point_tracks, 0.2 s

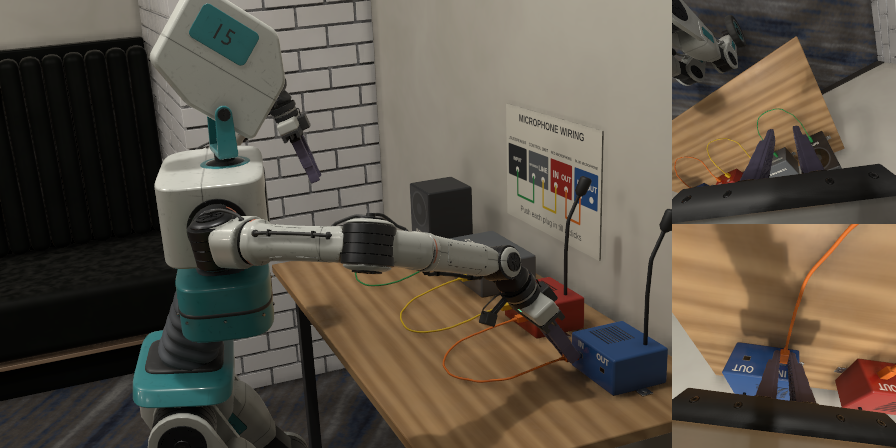R 451 249 1650, 60 69 41, -31 -27 91, 15. L -55 -126 2219, 41 87 26, 7 -31 95, 34. Base. Camera 1609, -7 -95 -31
0: (536.6, 311.3, 1.601)
1: (572.6, 355.3, 1.634)
2: (562.7, 347.9, 1.666)
10: (294.2, 133.1, 2.188)
11: (314.7, 171.9, 2.244)
12: (312.8, 177.2, 2.193)
base: (0.000, 0.000, 0.000)

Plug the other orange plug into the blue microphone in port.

0: (540.3, 310.5, 1.604)
1: (575.1, 351.7, 1.644)
2: (569.3, 347.5, 1.663)
10: (294.3, 133.1, 2.188)
11: (314.8, 171.9, 2.244)
12: (312.9, 177.2, 2.193)
